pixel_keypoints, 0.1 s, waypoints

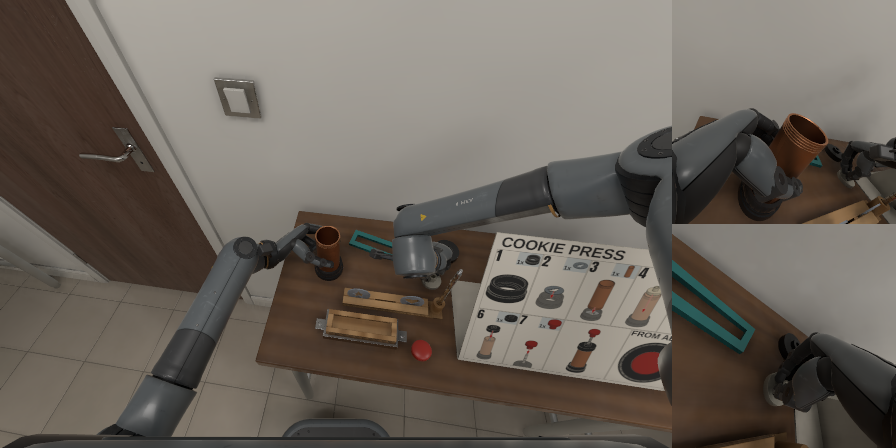R 231 124 746, 22 70 68, 58 -65 49, 4, tips 19 37 123, 24 53 122, 6 62 125, -13 40 60. L -12 63 728, 89 38 24, -18 79 -59, 45, tips 17 -11 124, 26 -71 124, 6 -74 124, -13 -42 57. Base. Head 0 53. Camera 698, 0 -61 -79

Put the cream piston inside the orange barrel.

R594518476593572481595564476t499510497i500500500m500488495r500501497 L448510499491551506495525494t501483498i499508498m500508498r500499500 B500500500
